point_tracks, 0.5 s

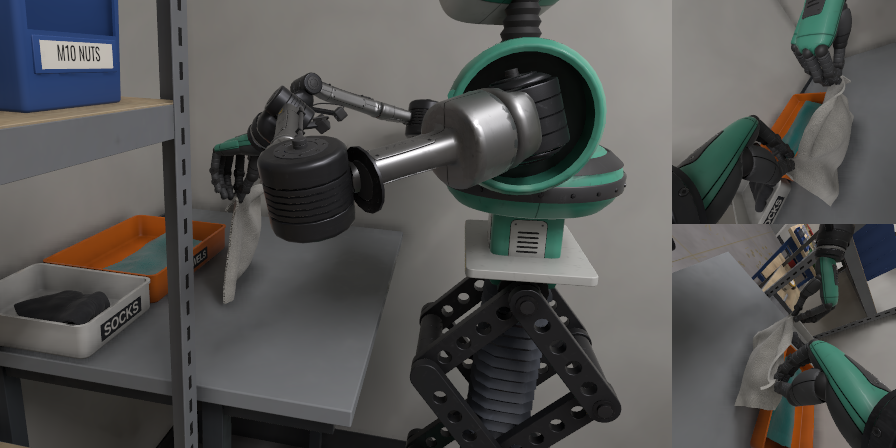R -147 -105 1188, -32 89 34, -31 24 -92, 0, tips 15 41 125, 23 53 125, 9 55 127, -12 43 119, -28 49 109. L -186 -58 1019, -26 89 38, 68 45 -58, 0, tips 16 -38 125, 22 -52 126, 6 -51 126, -12 -47 122, -27 -49 109. Base. Camera 470, 5 -96 -29
0: (283.2, 123.0, 1.148)
1: (269.6, 174.4, 1.198)
2: (265.7, 175.8, 1.179)
3: (0.015, 0.041, 0.125)
4: (0.023, 0.053, 0.125)
5: (0.009, 0.055, 0.127)
6: (-0.012, 0.043, 0.119)
7: (-0.028, 0.049, 0.109)
10: (248.8, 131.3, 0.974)
11: (239.0, 194.5, 1.013)
12: (232.9, 190.0, 1.025)
13: (0.016, -0.038, 0.125)
14: (0.022, -0.052, 0.126)
15: (0.006, -0.051, 0.126)
16: (-0.012, -0.047, 0.122)
17: (-0.027, -0.049, 0.109)
base: (0.000, 0.000, 0.000)

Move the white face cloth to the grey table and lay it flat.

0: (314.1, 159.4, 1.157)
1: (299.7, 209.0, 1.207)
2: (296.3, 211.0, 1.188)
3: (0.020, 0.078, 0.104)
4: (0.019, 0.035, 0.115)
5: (0.005, 0.040, 0.119)
10: (285.1, 174.5, 0.980)
11: (274.2, 235.7, 1.019)
12: (267.7, 230.9, 1.031)
13: (0.020, -0.076, 0.104)
14: (0.018, -0.028, 0.115)
15: (0.005, -0.040, 0.120)
